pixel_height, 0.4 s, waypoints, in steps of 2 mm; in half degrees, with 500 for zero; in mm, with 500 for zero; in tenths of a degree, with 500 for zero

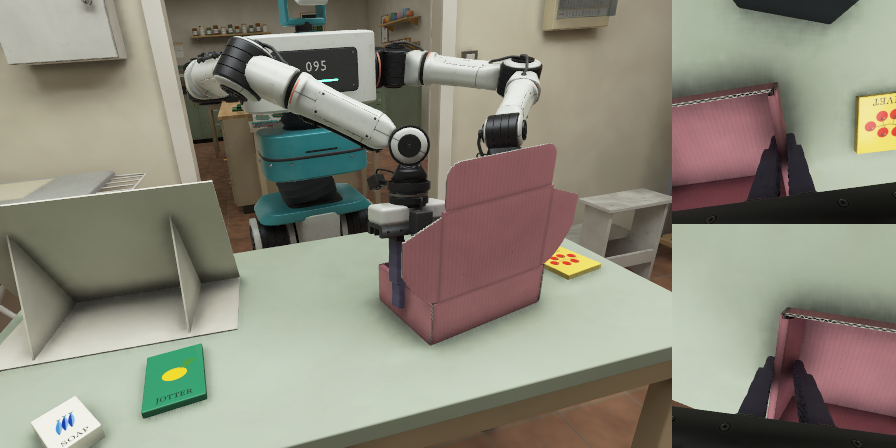R 97 384 589, -4 98 -17, 90 11 42, 27. L 306 391 684, 6 99 -13, 91 0 42, 9. Base. Camera 1230, -3 38 93, 100 7 0

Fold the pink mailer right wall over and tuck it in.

R405305415500499500473 L508267418500500500491 B500500500
